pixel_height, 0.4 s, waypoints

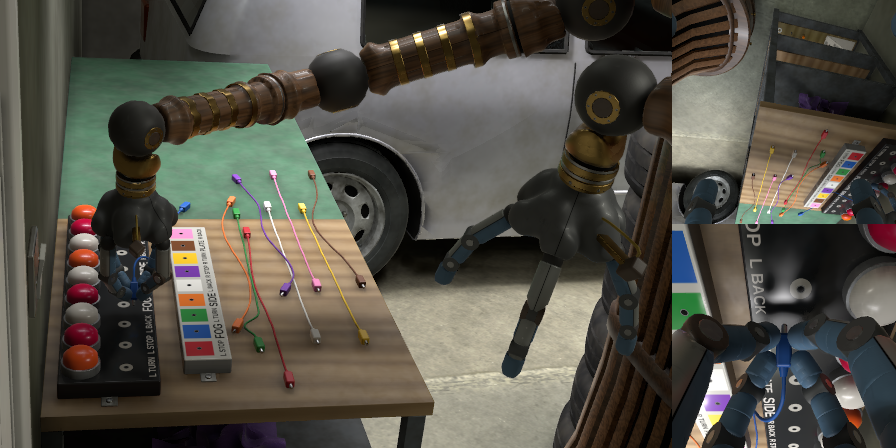R -246 805 1456, -2 99 13, -83 -9 55, 17, tips 0 -18 179, 17 1 179, 1 19 179, -19 -1 179. L 287 563 1050, -9 98 19, -35 15 -93, 195, tips 0 110 179, 110 0 179, 0 -110 179, -110 0 179. Base. Camera 885, 4 42 91, 100 -10 0

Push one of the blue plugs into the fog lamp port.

R126284076531488508485t500500500i500500500m494493496r507506497 L533305322 B500500500
